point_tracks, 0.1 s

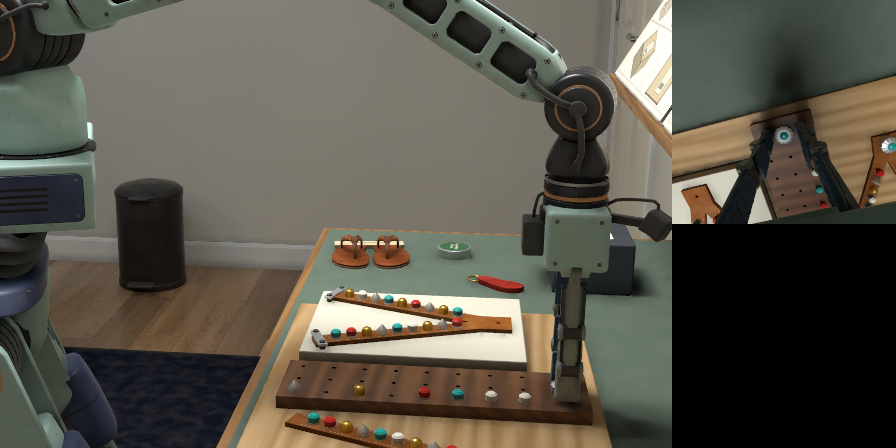R 239 154 1117, 0 96 26, -12 26 -96, 38. Base. Camera 498, 0 -96 -27
0: (571.2, 260.5, 1.085)
1: (562.6, 360.2, 1.145)
2: (567.3, 382.1, 1.089)
base: (0.000, 0.000, 0.000)

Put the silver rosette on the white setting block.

0: (571.1, 260.3, 1.085)
1: (564.1, 366.9, 1.126)
2: (565.8, 374.5, 1.107)
